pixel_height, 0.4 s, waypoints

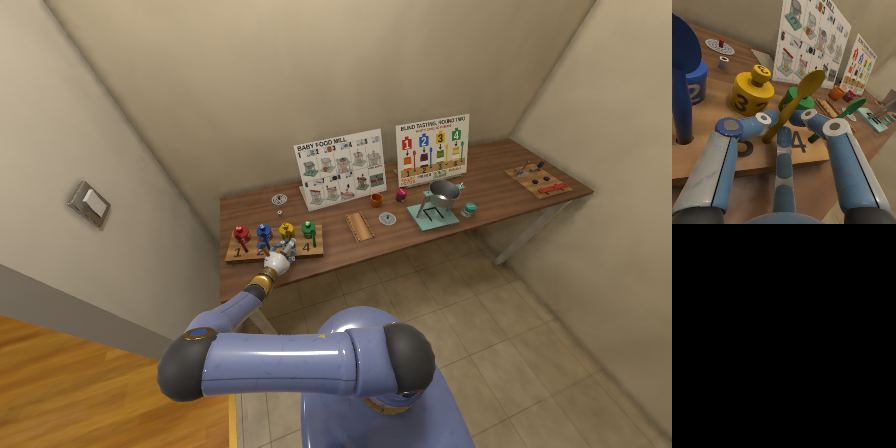R -174 706 496, 30 20 93, 95 1 -31, 13, tips 0 -16 147, 13 8 147, -11 7 147. Base. Head -14 50. Camera 785, 0 77 64, 100 0 0

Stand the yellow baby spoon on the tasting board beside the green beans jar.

R290243073500500500487t500505498i498497499m501497499 B500500500
